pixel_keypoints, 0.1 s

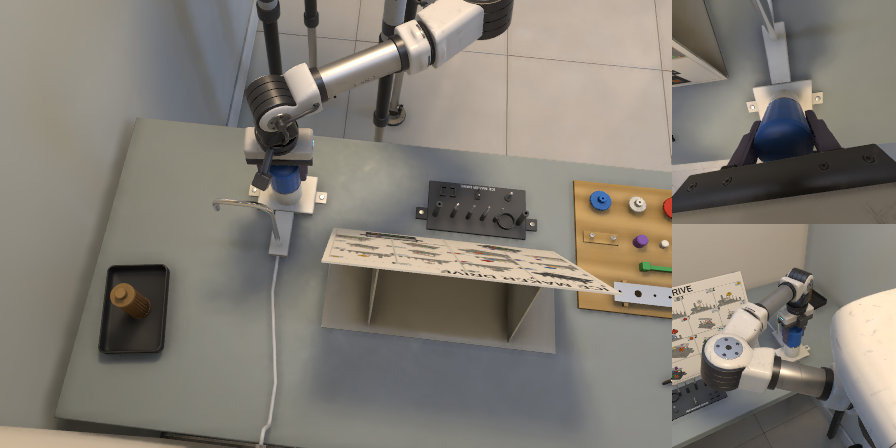R -94 -93 1059, 0 37 93, -100 -2 1, 58. Base. Camera 1901, 0 -36 -93

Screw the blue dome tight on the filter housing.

R442374500464434495431412505 B500500500
